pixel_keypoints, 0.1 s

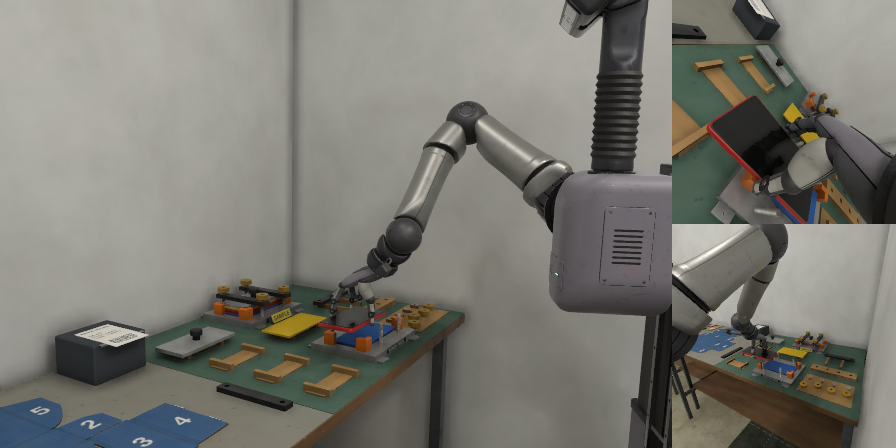R 36 189 1238, -2 99 15, -87 -9 48, 70, tips 13 -1 104, 20 82 105, 6 82 105, -8 36 47. Base. Camera 1307, 2 -99 -15

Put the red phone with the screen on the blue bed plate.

R527543551541628554510619547t501526499i498487501m500488500r500500500 B500500500
